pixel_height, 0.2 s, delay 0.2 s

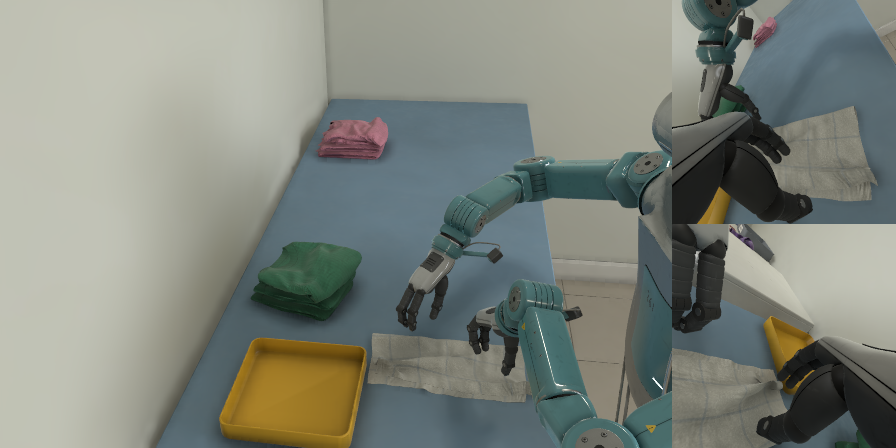R 137 874 1073, -12 99 -11, -76 -16 -63, 50, tips 15 14 125, 21 80 125, 4 80 126. L 255 869 950, 0 100 -3, 42 -3 -91, 54, tips 15 -12 124, 21 -82 125, 4 -82 125. Base. Camera 966, -2 52 86, 100 4 0

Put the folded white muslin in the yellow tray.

R432314092500526494501t500500500i500500500m500500500 L477359095506472499501t500500500i500500500m500500500 B500500500
